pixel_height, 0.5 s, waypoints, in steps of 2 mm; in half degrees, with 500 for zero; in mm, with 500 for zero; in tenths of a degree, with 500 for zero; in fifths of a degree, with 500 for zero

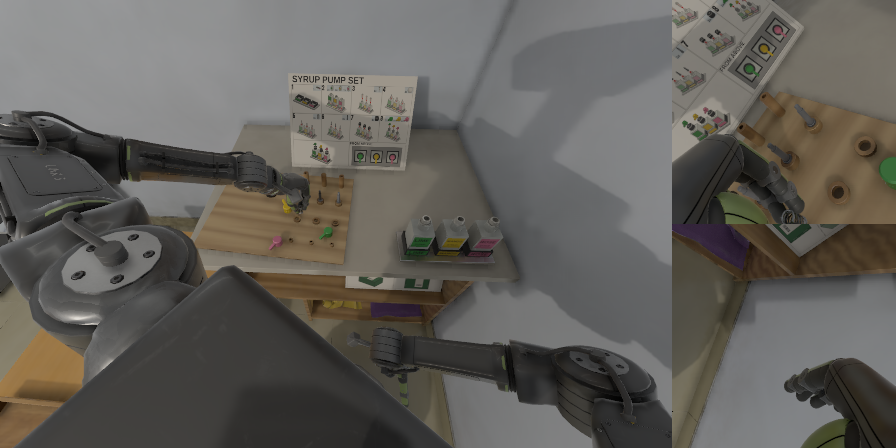R 196 731 52, 23 75 -62, 59 40 70, 96, tips 15 -12 123, 21 106 124, 4 106 125, -13 107 122, -28 104 102. L -103 542 465, 1 100 -1, -57 0 -82, 5, tips 15 -36 125, 24 -55 126, 6 -55 125, -9 -40 61, -21 -40 55. Base. Head 37 53. Camera 1417, 0 80 60, 100 0 0

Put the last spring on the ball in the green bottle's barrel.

R413381343t500500500i500500500r500500500 L338198472500499500495t500493498i499504499m500503499r499499498l500499499 B500500500
